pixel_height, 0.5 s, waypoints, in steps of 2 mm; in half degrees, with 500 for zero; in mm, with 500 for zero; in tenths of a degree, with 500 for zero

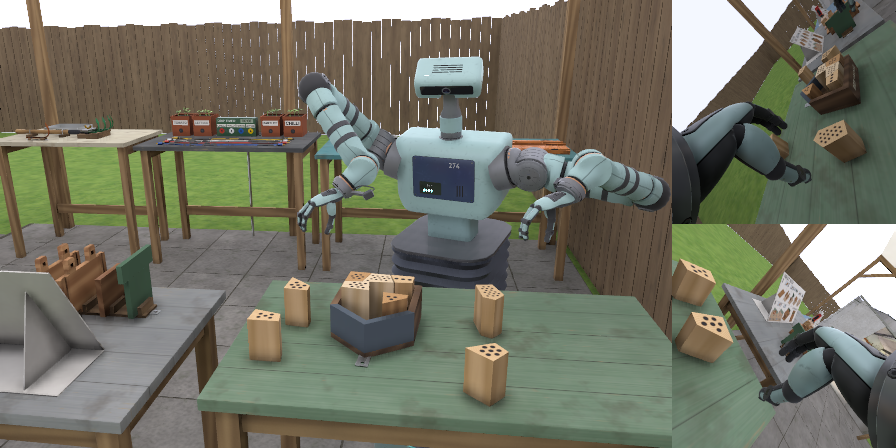R -60 473 1455, -24 97 -7, -93 -25 -29, 51, tips 13 7 105, 18 71 106, 3 71 105. L 451 438 1270, -23 97 -11, 87 25 42, 63, tips 12 -2 105, 18 -77 105, 3 -77 105. Base. Camera 1491, 0 30 95, 100 2 0

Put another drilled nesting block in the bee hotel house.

R315241491500500501501t500500500i500500500m500501500 L533250508499500500501i500499500m500500500 B500500500
